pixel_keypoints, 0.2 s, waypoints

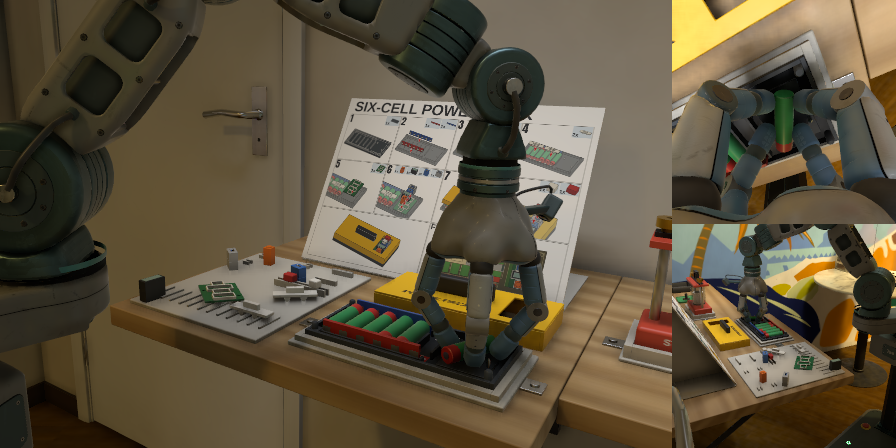R 147 122 615, -2 97 24, -25 22 -94, 29, tips 0 -24 158, 24 0 158, 0 24 158, -24 0 158. Base. Camera 1095, 2 -97 -24

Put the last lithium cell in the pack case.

R646511502637665488637684515t500509495i485500493m500486493r514500493 B500500500
